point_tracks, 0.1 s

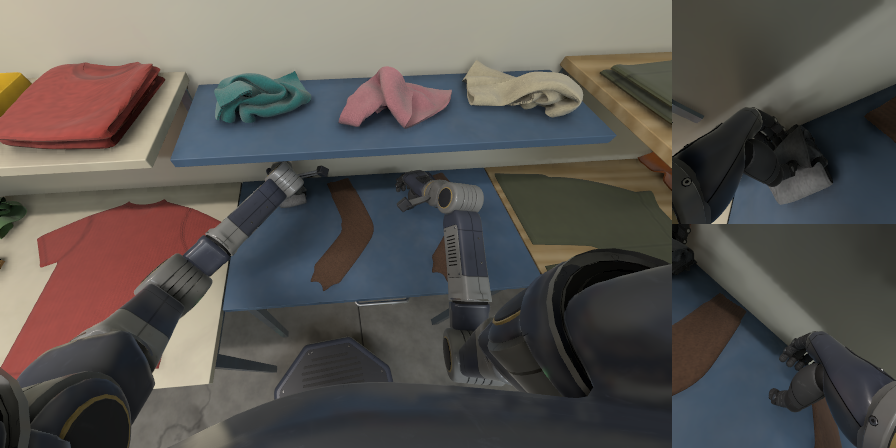R 204 -80 744, -5 35 94, -24 -92 33, 45, tips 15 17 125, 21 77 126, 4 77 125, -13 77 121, -28 79 109. L -151 -124 810, -5 39 92, 30 88 -36, 30, tips 15 -23 124, 21 -68 125, 4 -68 125, -12 -68 122, -28 -69 109. Base. Head -10 58. Camera 1464, 0 -53 -85
0: (417.4, 175.2, 0.632)
1: (406.5, 205.9, 0.734)
2: (399.4, 186.9, 0.755)
3: (0.015, 0.017, 0.125)
4: (0.021, 0.077, 0.126)
5: (0.004, 0.077, 0.125)
6: (-0.013, 0.077, 0.121)
7: (-0.028, 0.079, 0.109)
10: (283.7, 162.6, 0.699)
11: (290.5, 191.5, 0.801)
12: (286.9, 178.8, 0.818)
13: (0.015, -0.023, 0.124)
14: (0.021, -0.068, 0.125)
15: (0.004, -0.068, 0.125)
16: (-0.012, -0.068, 0.122)
17: (-0.028, -0.069, 0.109)
base: (0.000, 0.000, 0.000)
head: (-0.173, 1.014)

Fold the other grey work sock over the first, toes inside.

0: (417.3, 175.2, 0.632)
1: (406.4, 205.9, 0.734)
2: (399.3, 186.9, 0.755)
3: (0.015, 0.017, 0.124)
6: (-0.012, 0.077, 0.121)
10: (283.8, 162.7, 0.700)
11: (289.5, 187.2, 0.808)
12: (287.5, 180.1, 0.817)
13: (0.017, -0.047, 0.118)
14: (0.021, -0.061, 0.123)
15: (0.004, -0.064, 0.124)
16: (-0.012, -0.066, 0.122)
17: (-0.028, -0.067, 0.109)
